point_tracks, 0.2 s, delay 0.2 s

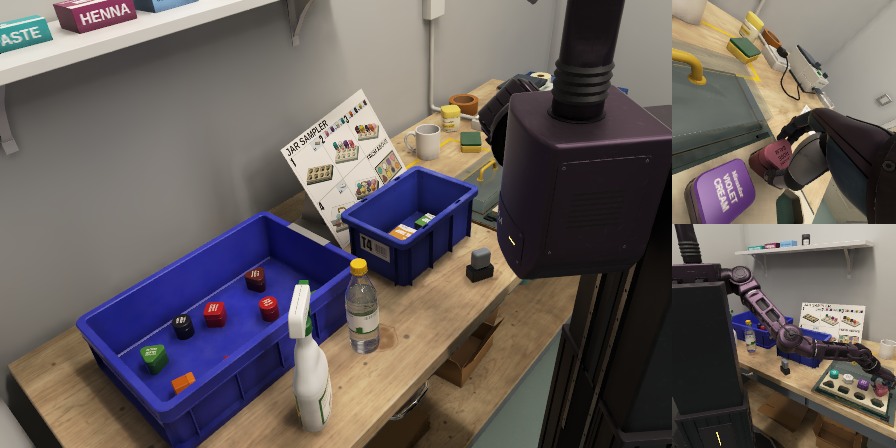R 586 -153 1508, 13 75 65, 22 -66 72, 39, tips 12 13 104, 20 63 105, 5 64 105, -9 36 47, -18 35 42. Base. Camera 846, -9 -82 -57
0: (549.3, 131.7, 1.430)
1: (544.8, 174.7, 1.486)
2: (543.4, 162.5, 1.529)
3: (0.012, 0.013, 0.104)
4: (0.020, 0.063, 0.105)
5: (0.005, 0.064, 0.105)
6: (-0.009, 0.036, 0.047)
7: (-0.018, 0.035, 0.042)
base: (0.000, 0.000, 0.000)

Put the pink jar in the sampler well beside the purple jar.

0: (548.8, 134.5, 1.436)
1: (544.1, 175.8, 1.497)
2: (543.2, 166.6, 1.529)
3: (0.013, 0.032, 0.100)
4: (0.019, 0.054, 0.103)
5: (0.005, 0.054, 0.102)
6: (-0.009, 0.036, 0.046)
